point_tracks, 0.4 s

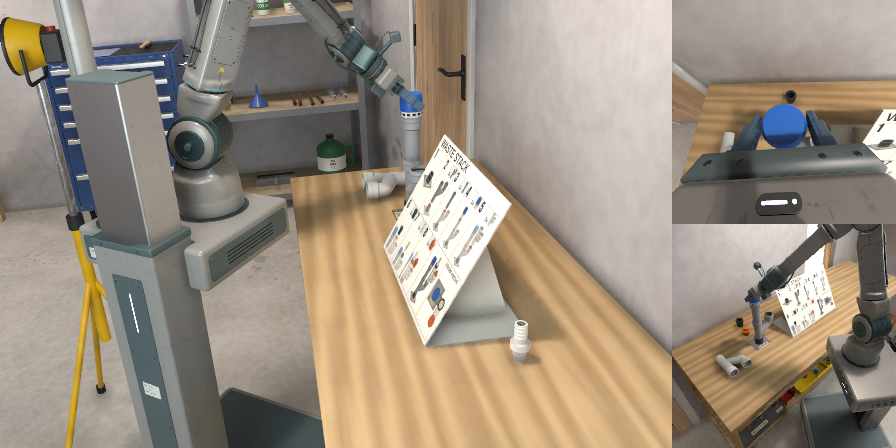R 191 -297 1592, 75 53 38, 19 39 -90, 63. Camera 693, -7 -91 -41
0: (377.3, 70.9, 1.546)
1: (408.2, 97.9, 1.629)
2: (418.2, 105.3, 1.555)

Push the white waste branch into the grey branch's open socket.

0: (376.0, 69.9, 1.545)
1: (406.3, 96.8, 1.632)
2: (417.1, 105.0, 1.550)
